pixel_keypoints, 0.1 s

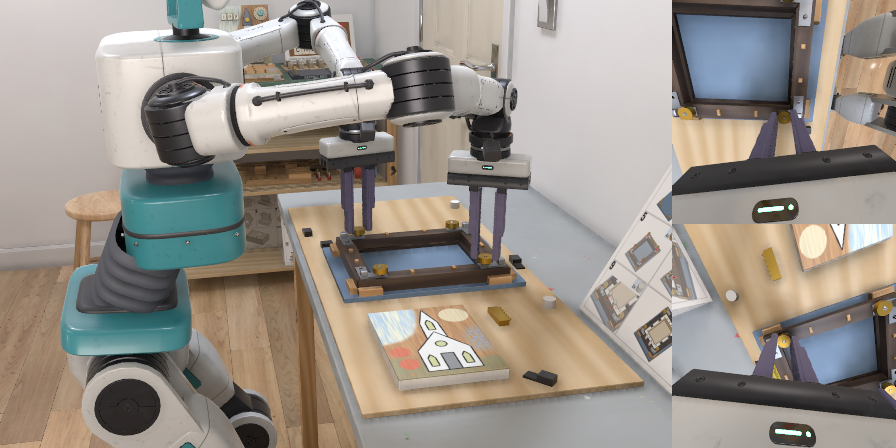R 251 45 1355, 2 94 34, -95 -9 30, 24. L 42 1 1500, 3 94 33, -94 14 -32, 24. Base. Camera 1350, -3 -94 -33

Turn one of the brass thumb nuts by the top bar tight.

R651437500658543496639534505 L520406500511499506531500494 B500500500
